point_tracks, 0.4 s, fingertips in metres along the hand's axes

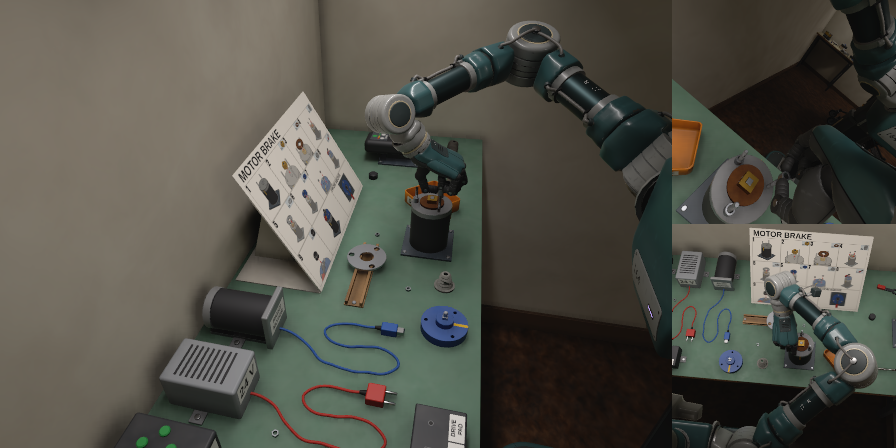R 217 -60 954, 8 75 65, 99 -1 -12, 2, tips 17 34 107, 19 57 108, 6 44 66, -10 42 59, -21 41 54. Base. Camera 682, -4 -80 -59
0: (444.5, 143.4, 0.876)
1: (435.1, 193.9, 0.956)
2: (445.9, 193.7, 0.953)
3 thumb: (0.017, 0.034, 0.107)
4 index: (0.019, 0.057, 0.108)
5 middle: (0.006, 0.044, 0.066)
6 ring: (-0.010, 0.042, 0.059)
7 little: (-0.021, 0.041, 0.054)
base: (0.000, 0.000, 0.000)

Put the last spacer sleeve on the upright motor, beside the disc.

0: (444.6, 144.1, 0.875)
1: (435.6, 194.6, 0.955)
2: (445.5, 194.5, 0.952)
3 thumb: (0.018, 0.036, 0.106)
4 index: (0.019, 0.053, 0.106)
5 middle: (0.006, 0.044, 0.067)
